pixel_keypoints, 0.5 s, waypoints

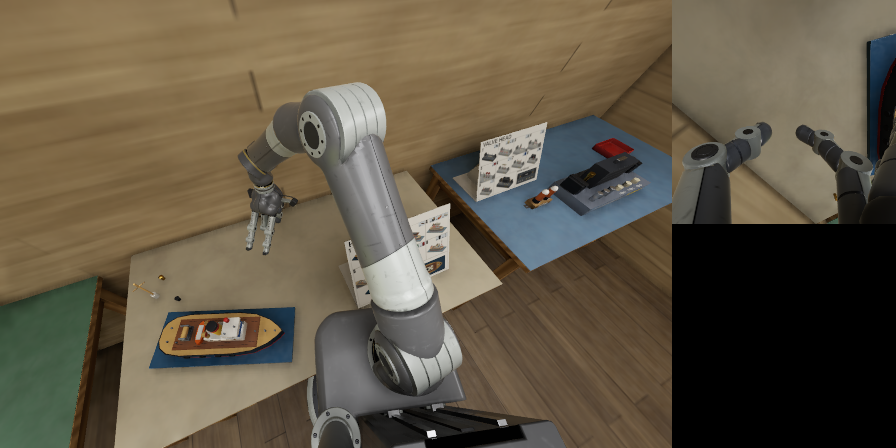R -227 0 873, -3 64 77, -28 74 -62, 29, tips 0 -27 176, 30 125 157, 0 25 178, -30 125 157. Base. Camera 926, 0 -57 -82

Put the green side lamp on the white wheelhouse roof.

R483442626489469612477479620t500500500i500501499m500500500r500500500 B500500500
